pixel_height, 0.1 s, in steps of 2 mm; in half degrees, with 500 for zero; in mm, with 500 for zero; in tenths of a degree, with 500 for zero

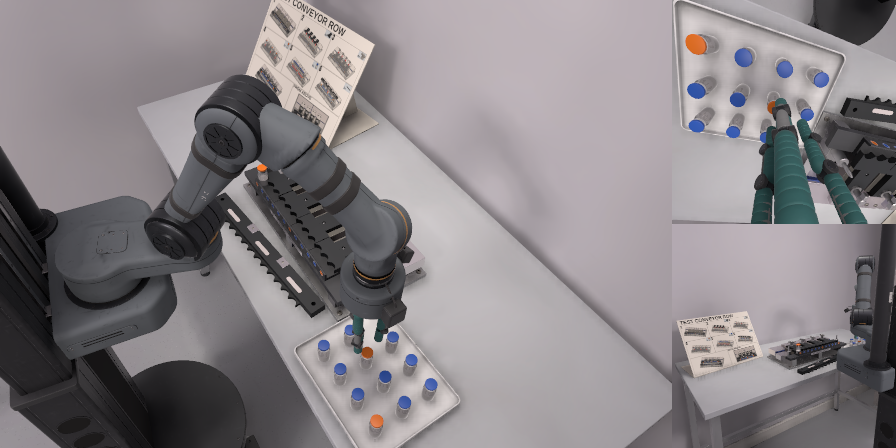R 64 833 461, -1 100 0, -100 -1 -3, 36. Base. Camera 1746, 1 75 66, 100 -1 0

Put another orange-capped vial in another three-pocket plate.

R368344450499500499500 B500500500
